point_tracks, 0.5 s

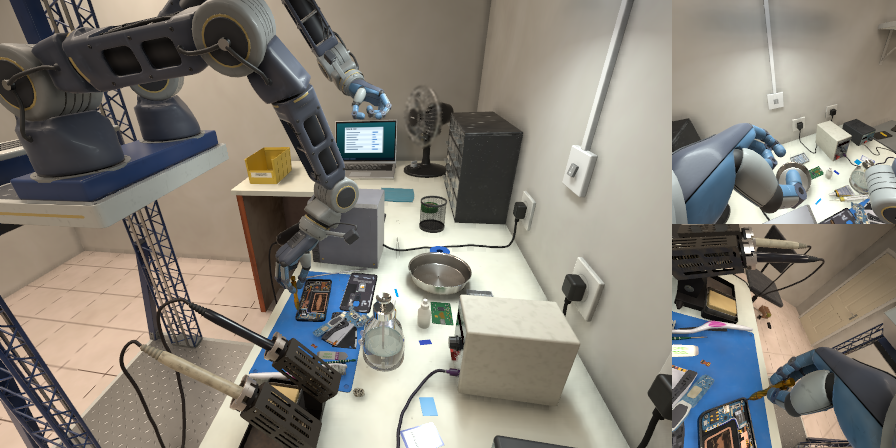R -86 130 688, 1 91 41, -88 20 -43, 2, tips 14 34 103, 20 48 104, 5 48 104, -9 32 49. L 79 -244 758, -10 95 -30, -98 -4 21, 13, tips 15 -21 90, 14 -58 91, 5 -37 62, -9 -34 55. Camera 516, -6 -89 -45
0: (291.2, 233.5, 0.639)
1: (299.5, 282.8, 0.693)
2: (289.9, 285.7, 0.683)
3: (0.014, 0.034, 0.103)
4: (0.020, 0.048, 0.104)
5: (0.005, 0.048, 0.104)
6: (-0.009, 0.032, 0.049)
10: (372.1, 76.7, 0.793)
11: (361.7, 118.8, 0.761)
12: (376.0, 118.3, 0.754)
13: (0.015, -0.021, 0.090)
14: (0.014, -0.058, 0.091)
15: (0.005, -0.037, 0.062)
16: (-0.009, -0.034, 0.055)

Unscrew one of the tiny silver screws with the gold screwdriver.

0: (286.0, 233.5, 0.642)
1: (294.3, 281.9, 0.698)
2: (291.6, 287.3, 0.680)
3: (0.014, 0.045, 0.099)
4: (0.019, 0.042, 0.102)
5: (0.005, 0.041, 0.101)
6: (-0.009, 0.032, 0.050)
10: (372.1, 76.6, 0.793)
11: (361.6, 118.8, 0.761)
12: (376.0, 118.3, 0.754)
14: (0.014, -0.057, 0.091)
15: (0.005, -0.036, 0.062)
